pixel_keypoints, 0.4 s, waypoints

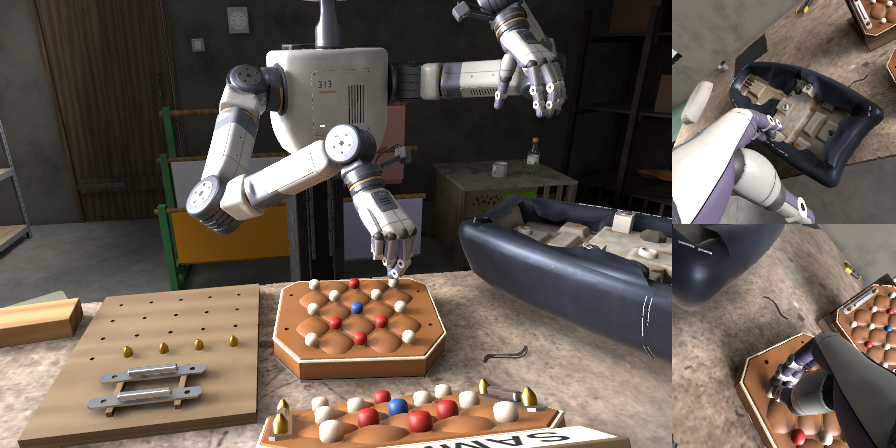R 99 76 806, 3 93 36, 53 29 -79, 0, tips 15 42 124, 23 51 126, 7 50 125, -9 40 63, -21 39 56. L 346 -221 893, 2 93 36, -38 -33 86, 96, tips 15 12 123, 21 -106 124, 4 -106 125, -13 -107 122, -28 -104 102. Base. Camera 436, -2 -93 -36

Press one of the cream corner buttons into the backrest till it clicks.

R558483509t500507498i500496499m499494499r500501498l500501498 L689222500 B500500500
